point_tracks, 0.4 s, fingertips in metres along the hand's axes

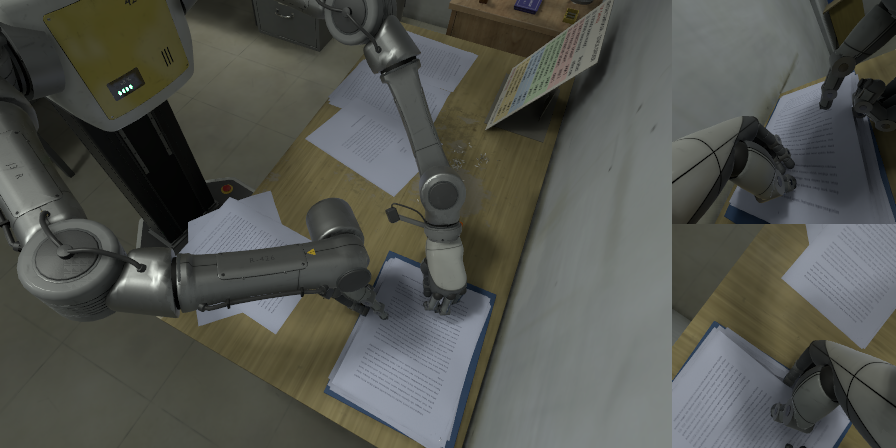R 76 171 734, 70 65 29, -52 19 83, 8, tips 16 33 134, 16 68 135, 7 48 81, -11 43 72. L 190 148 775, 1 57 82, -18 -80 57, 8, tips 17 -39 135, 26 -63 135, 7 -63 135, -11 -44 71. Base. Camera 761, 0 -53 -85
0: (330.3, 274.5, 0.698)
1: (379.3, 312.8, 0.722)
2: (370.3, 312.6, 0.745)
3 thumb: (0.016, 0.033, 0.134)
4 index: (0.016, 0.068, 0.135)
5 middle: (0.007, 0.048, 0.081)
6 ring: (-0.011, 0.043, 0.072)
10: (441.9, 267.9, 0.677)
11: (427.0, 290.1, 0.783)
12: (431.4, 302.7, 0.767)
13 thumb: (0.017, -0.039, 0.135)
14 index: (0.026, -0.063, 0.135)
15 middle: (0.007, -0.063, 0.135)
16 ring: (-0.011, -0.044, 0.071)
base: (0.000, 0.000, 0.000)

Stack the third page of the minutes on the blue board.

0: (329.2, 268.1, 0.678)
1: (370.9, 307.6, 0.725)
2: (357.9, 305.1, 0.750)
3 thumb: (0.016, 0.029, 0.134)
4 index: (0.016, 0.072, 0.135)
5 middle: (0.007, 0.047, 0.081)
10: (441.8, 268.0, 0.677)
11: (426.8, 289.8, 0.784)
12: (431.4, 303.2, 0.767)
13 thumb: (0.017, -0.037, 0.135)
